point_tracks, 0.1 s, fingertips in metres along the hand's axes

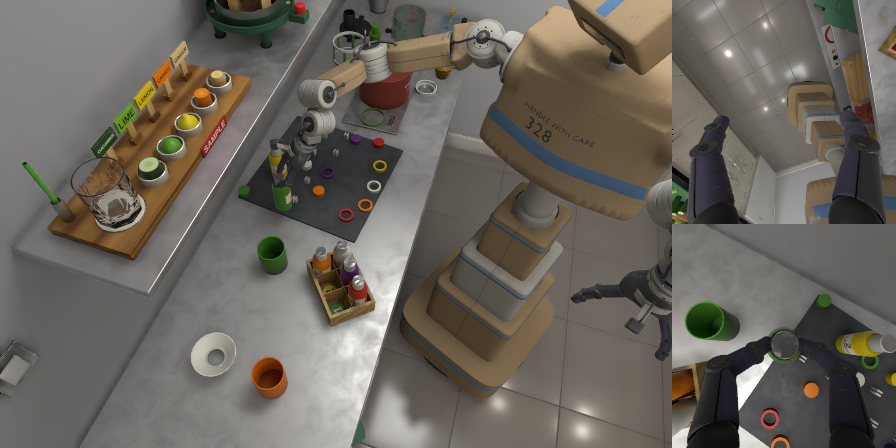R -160 -131 1378, -49 54 68, -12 -82 56, 24, tips 0 -20 145, 0 21 146. L 479 171 811, 1 56 83, -72 -56 40, 126, tips 0 75 146, 0 -74 147. Base. Camera 1260, -1 -56 -83
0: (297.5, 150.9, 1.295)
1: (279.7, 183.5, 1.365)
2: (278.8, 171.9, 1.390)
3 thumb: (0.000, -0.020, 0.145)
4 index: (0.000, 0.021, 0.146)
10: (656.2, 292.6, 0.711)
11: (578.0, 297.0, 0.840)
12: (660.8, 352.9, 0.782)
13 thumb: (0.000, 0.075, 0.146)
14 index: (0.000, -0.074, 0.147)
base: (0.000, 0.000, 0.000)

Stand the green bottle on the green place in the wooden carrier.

0: (304.9, 157.3, 1.253)
1: (286.5, 189.6, 1.325)
2: (285.1, 181.7, 1.341)
3 thumb: (0.000, 0.003, 0.135)
4 index: (0.000, -0.014, 0.128)
10: (656.3, 292.3, 0.711)
11: (578.0, 296.7, 0.840)
12: (660.8, 352.6, 0.782)
